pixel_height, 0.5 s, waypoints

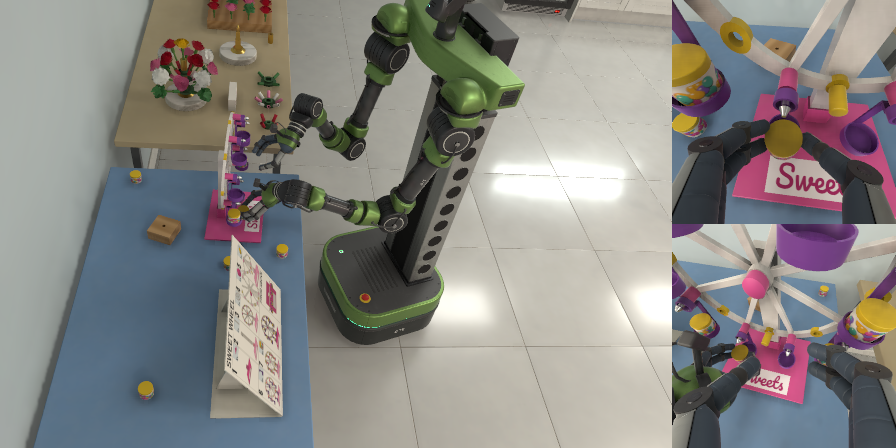R -91 1263 1449, -73 66 -16, -31 -12 94, 51, tips 0 -35 146, 12 33 146, -12 34 147. L -130 1400 1339, -74 66 -8, -7 4 100, 31, tips 0 25 145, 12 -24 146, -12 -24 146. Base. Camera 1495, 9 73 68, 99 -13 0

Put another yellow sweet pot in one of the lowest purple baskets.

R260158232500500500501t500500500i500500500m500500500 L237210091499500501485t500490498i500508498m500509498
